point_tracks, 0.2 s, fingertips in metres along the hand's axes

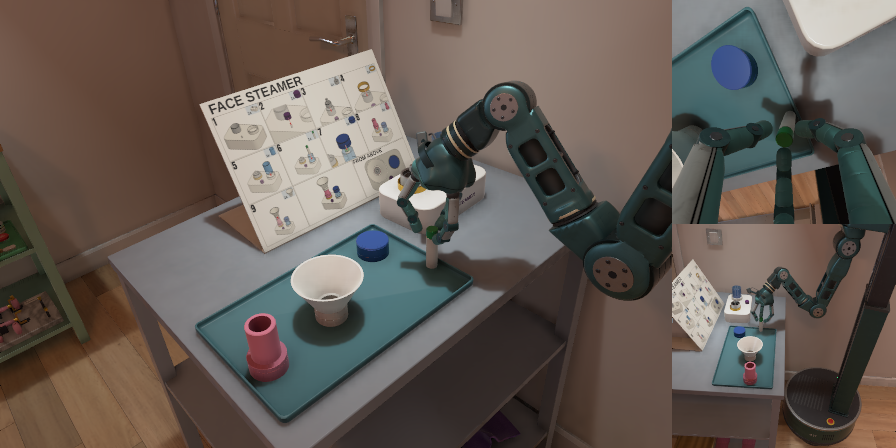R 162 6 904, -6 81 58, 97 19 -17, 30, tips 0 -24 152, 20 12 152, -20 12 152. Base. Camera 601, -9 -83 -55
0: (444.1, 164.4, 0.834)
1: (416.5, 224.0, 0.908)
2: (446.3, 229.8, 0.899)
3 thumb: (0.000, -0.024, 0.152)
4 index: (0.020, 0.012, 0.152)
5 middle: (-0.020, 0.012, 0.152)
base: (0.000, 0.000, 0.000)

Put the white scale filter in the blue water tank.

0: (444.0, 165.4, 0.835)
1: (418.6, 225.2, 0.908)
2: (443.9, 230.1, 0.901)
3 thumb: (0.000, -0.020, 0.152)
4 index: (0.016, 0.010, 0.152)
5 middle: (-0.016, 0.010, 0.152)
base: (0.000, 0.000, 0.001)
